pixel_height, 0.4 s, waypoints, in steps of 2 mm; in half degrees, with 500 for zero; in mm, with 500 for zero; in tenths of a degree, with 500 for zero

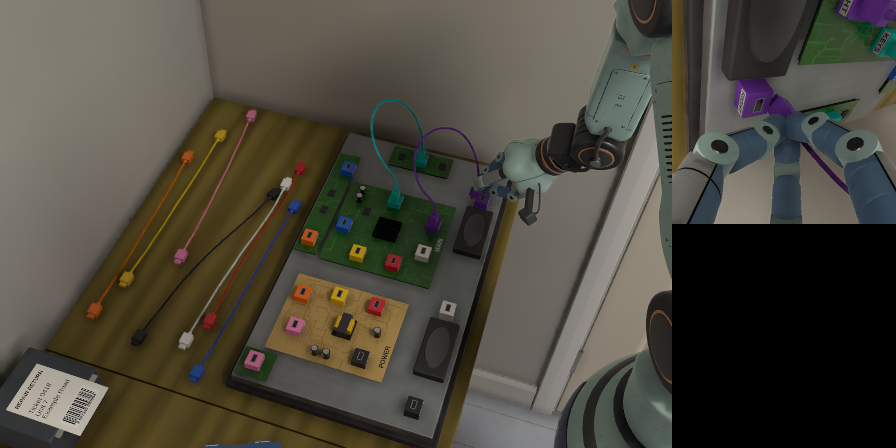R 255 1003 939, -49 79 36, -65 -61 46, 0, tips 0 -5 148, 7 4 148, -5 5 149. Base. Camera 1907, 0 76 65, 100 0 0

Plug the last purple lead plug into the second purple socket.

R485187452500500500517t500518490i480488487m522485484 B500500500
